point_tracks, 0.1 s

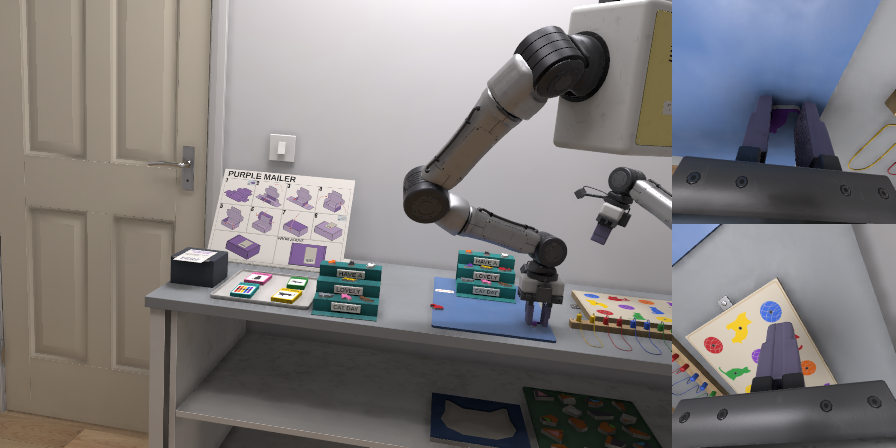R 737 40 1698, -31 90 31, 51 -12 85, 0. L 481 228 1454, -7 98 20, 99 9 -12, 25. Base. Camera 1250, 7 -98 -19
0: (617.5, 198.3, 1.660)
1: (597.6, 237.9, 1.689)
2: (598.6, 236.9, 1.706)
10: (542.2, 269.9, 1.430)
11: (545.1, 319.1, 1.452)
12: (525.8, 317.0, 1.457)
base: (0.000, 0.000, 0.000)

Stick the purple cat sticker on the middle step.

0: (617.5, 198.3, 1.660)
1: (597.6, 237.9, 1.689)
2: (598.6, 236.9, 1.707)
10: (542.7, 266.6, 1.429)
11: (545.3, 315.9, 1.450)
12: (526.5, 313.9, 1.455)
